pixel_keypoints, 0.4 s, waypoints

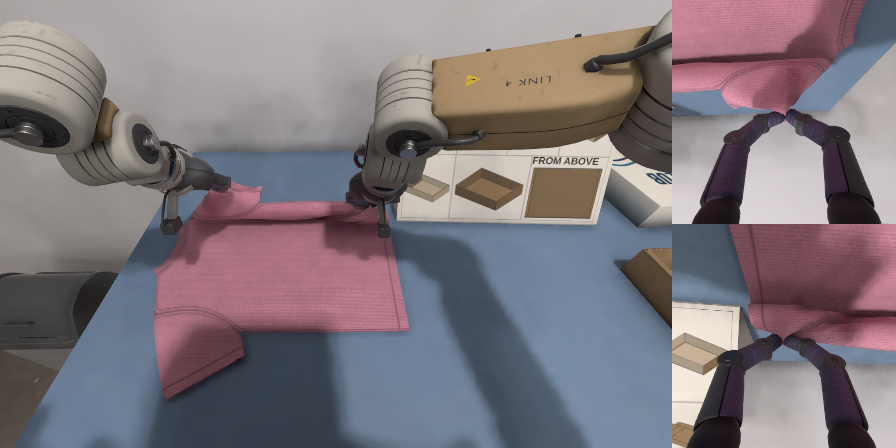R 66 -42 579, -1 18 98, -100 1 -1, 0, tips 0 -9 145, 0 7 144. L -225 -69 529, 0 2 100, -100 0 0, 0, tips 0 9 145, 0 -6 145. Base. Head 0 45. Camera 1243, 0 -70 -71

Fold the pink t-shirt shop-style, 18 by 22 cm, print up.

R541454493537477495527477495t500511495i500484492 L337454481368467485379467485t500486493i500517492 B500500500
